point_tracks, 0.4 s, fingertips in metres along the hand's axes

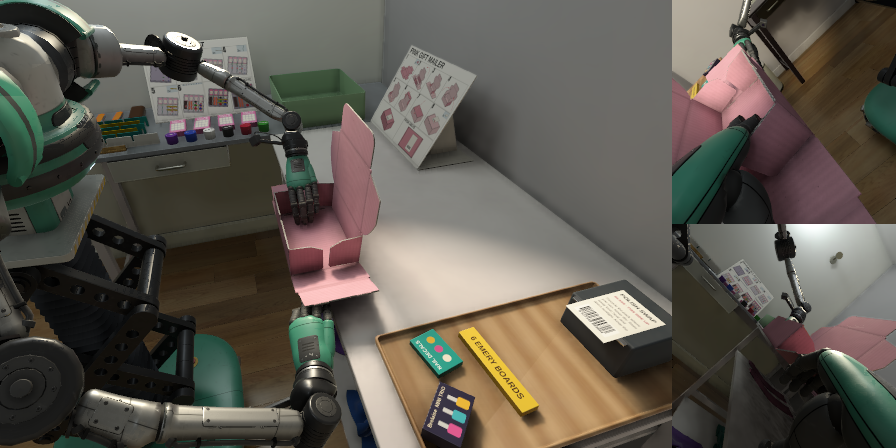R -50 210 735, 8 18 98, -22 -95 20, 64, tips 15 7 124, 21 86 126, 4 85 125, -12 86 121, -28 95 107. L -102 -41 1031, 5 82 57, -16 -55 82, 96, tips 14 37 105, 21 -129 107, 3 -130 108, -13 -131 104, -30 -122 87. Base. Camera 1346, -3 -81 -59
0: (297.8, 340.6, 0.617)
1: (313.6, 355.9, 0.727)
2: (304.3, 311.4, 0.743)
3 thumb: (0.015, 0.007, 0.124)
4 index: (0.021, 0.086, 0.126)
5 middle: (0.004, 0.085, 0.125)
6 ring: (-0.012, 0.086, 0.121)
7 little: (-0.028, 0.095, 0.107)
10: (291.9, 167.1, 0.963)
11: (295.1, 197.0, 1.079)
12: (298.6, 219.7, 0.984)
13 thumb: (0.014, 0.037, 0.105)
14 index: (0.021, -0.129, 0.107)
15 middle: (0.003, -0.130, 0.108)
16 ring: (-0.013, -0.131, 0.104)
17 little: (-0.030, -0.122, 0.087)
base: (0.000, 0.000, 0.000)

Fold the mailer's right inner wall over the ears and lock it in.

0: (311.4, 308.9, 0.604)
1: (317.7, 318.2, 0.721)
2: (311.9, 280.7, 0.726)
3 thumb: (0.015, 0.017, 0.124)
4 index: (0.021, 0.080, 0.125)
5 middle: (0.004, 0.080, 0.125)
6 ring: (-0.012, 0.080, 0.121)
7 little: (-0.028, 0.083, 0.109)
10: (292.8, 173.0, 0.975)
11: (294.7, 201.5, 1.090)
12: (298.1, 224.9, 0.997)
13 thumb: (0.015, 0.032, 0.109)
14 index: (0.021, -0.130, 0.107)
15 middle: (0.003, -0.123, 0.113)
16 ring: (-0.012, -0.131, 0.105)
17 little: (-0.029, -0.122, 0.086)
